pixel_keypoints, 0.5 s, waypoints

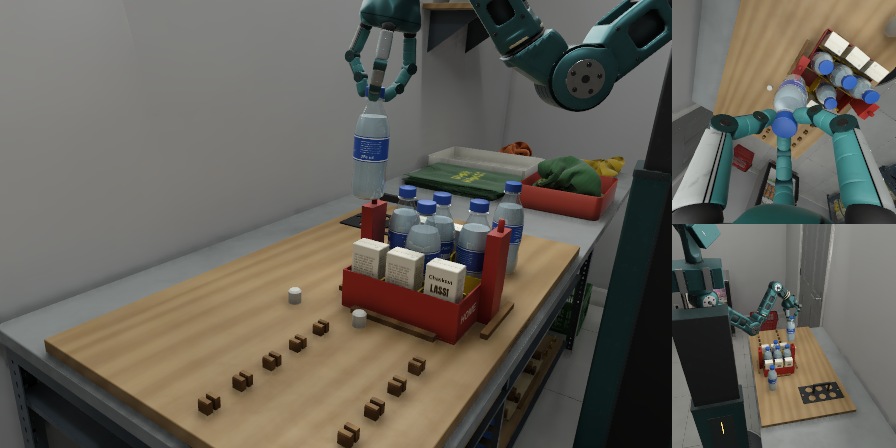R 60 -208 812, -19 92 33, 80 35 -49, 22, tips 0 -18 151, 18 11 151, -16 9 151. Base. Camera 434, 3 -95 -32

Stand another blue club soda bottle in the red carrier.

R573257512546369510567378513t500530481i464479472m536479470 B500500500
